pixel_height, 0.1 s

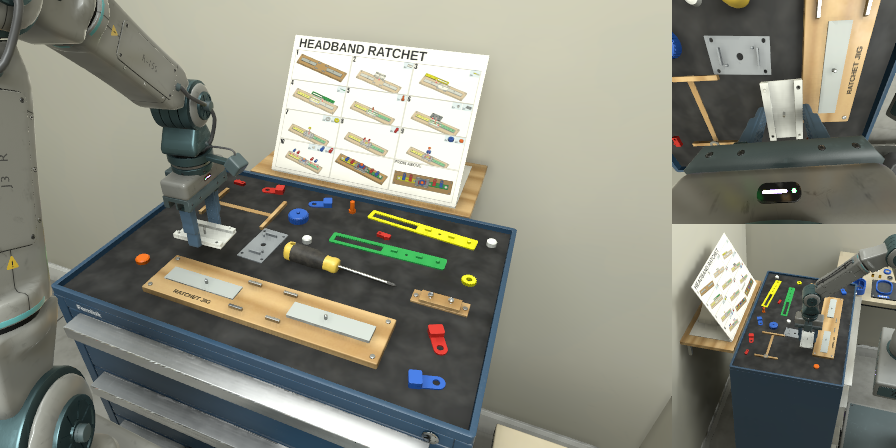R -225 480 676, 0 100 0, -35 0 -94, 51. Base. Camera 538, 0 57 82, 100 0 0

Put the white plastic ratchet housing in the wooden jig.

R220245058500503500490 B500500500
